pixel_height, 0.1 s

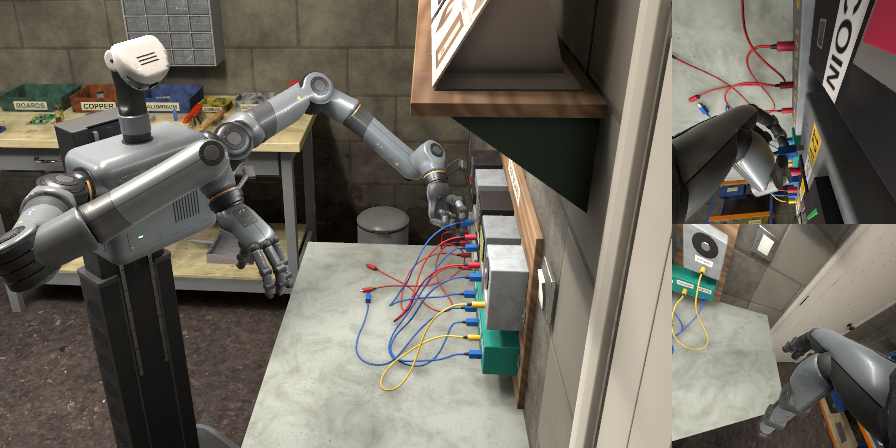R -156 660 1124, 0 100 0, 73 0 -68, 96, tips 17 -13 122, 29 106 123, 6 107 125, -18 107 121. L 299 801 1580, 42 6 -90, 24 -97 5, 0, tips 15 -34 108, 25 -57 110, 6 -45 64, -14 -43 56. Base. Camera 1002, -1 45 89, 100 3 0

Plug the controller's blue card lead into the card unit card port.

R261272341 L463223201500500500499t503491496i499510495m500500500r500500500 B500500500
